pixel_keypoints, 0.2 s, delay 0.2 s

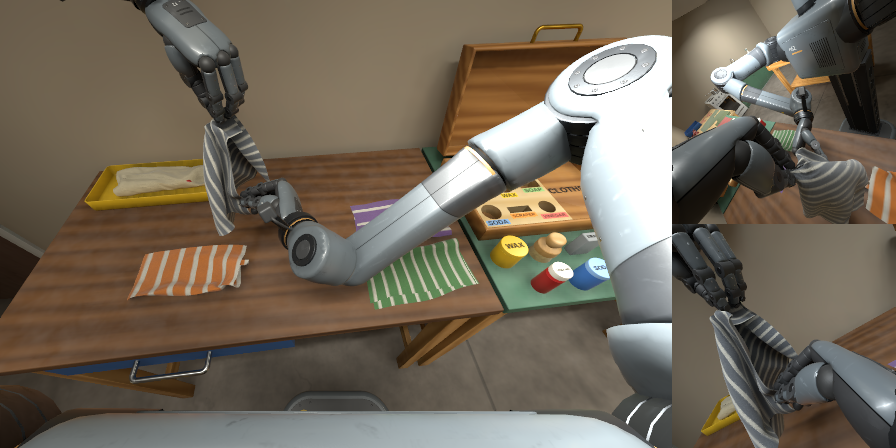R -169 -45 493, -90 0 44, 28 -76 58, 0, tips 16 44 124, 24 56 126, 6 48 125, -13 47 121. L -185 -178 405, 0 62 79, -87 -39 31, 0, tips 16 -34 124, 24 -50 125, 6 -50 126, -13 -48 121. Base. Head 0 52. Camera 1416, 0 -62 -79

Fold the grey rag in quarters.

R472445495419463503424452503t505533486i498479491m500492495r500500500 L351197521380333514390336519t505468486i499519491m500511494r500500500 B500500500 E501500
